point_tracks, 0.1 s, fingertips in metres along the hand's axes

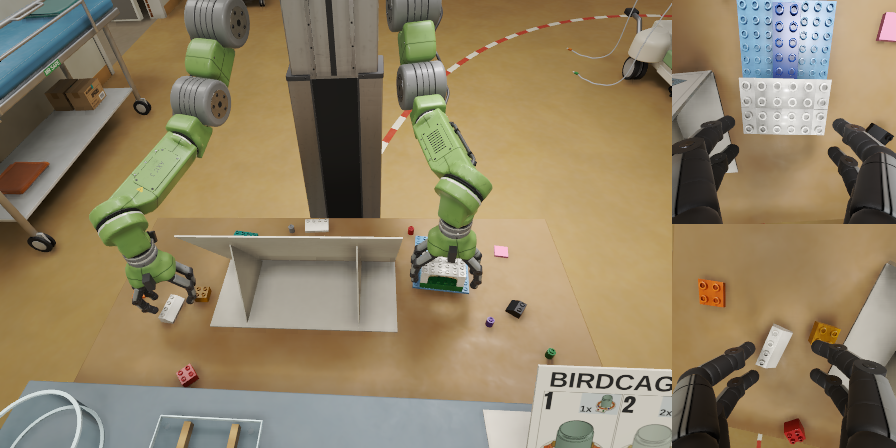R -372 166 906, 7 68 73, 96 -25 14, 62, tips 19 -39 146, 18 39 147, -18 39 147, -18 -38 147. L 236 108 876, 7 67 74, 98 8 -17, 109, tips 18 62 147, 18 -63 147, -18 -62 147, -18 62 147. Base. Camera 802, -7 -68 -73
0: (148.5, 264.4, 0.818)
1: (151.8, 301.4, 0.901)
2: (188.7, 291.4, 0.912)
3 thumb: (0.019, -0.039, 0.146)
4 index: (0.018, 0.039, 0.147)
5 middle: (-0.018, 0.039, 0.147)
6 ring: (-0.018, -0.038, 0.147)
10: (451.1, 237.0, 0.788)
11: (474.1, 275.7, 0.865)
12: (413.3, 269.5, 0.887)
13 thumb: (0.018, 0.062, 0.147)
14 index: (0.018, -0.063, 0.147)
15 middle: (-0.018, -0.062, 0.147)
16 ring: (-0.018, 0.062, 0.147)
base: (0.000, 0.000, 0.000)

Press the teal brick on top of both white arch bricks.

0: (148.5, 264.3, 0.819)
1: (151.8, 301.4, 0.901)
2: (188.7, 291.4, 0.912)
6 ring: (-0.018, -0.039, 0.147)
10: (451.5, 234.9, 0.783)
11: (474.5, 274.0, 0.861)
12: (413.7, 267.8, 0.883)
13 thumb: (0.018, 0.063, 0.147)
